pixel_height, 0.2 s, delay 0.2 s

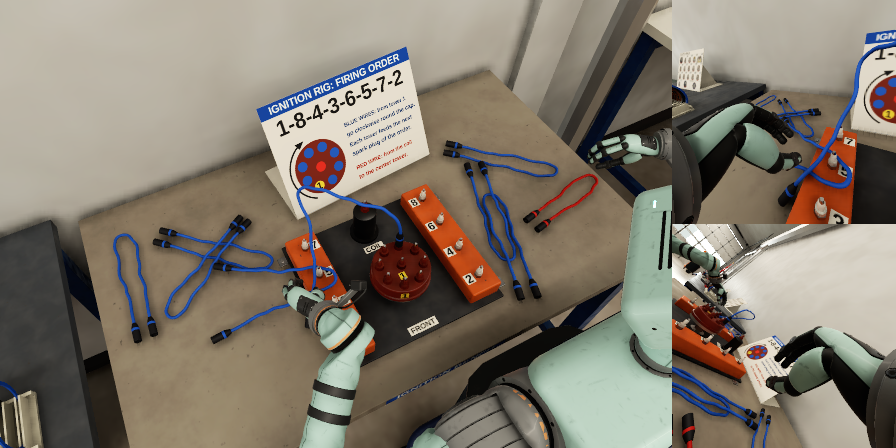R 548 839 726, -69 72 7, -72 -69 3, 22, tips 13 22 105, 20 57 106, 5 57 105. L -84 906 461, 6 75 66, 96 13 -23, 22, tips 12 -22 104, 20 -57 105, 5 -57 105. Base. Camera 1052, -2 83 56, 100 3 0

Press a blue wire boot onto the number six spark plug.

R596161213t500500500i500500500m500500500 L305289134504500484499t500500500i500500500m500499500 B500500500
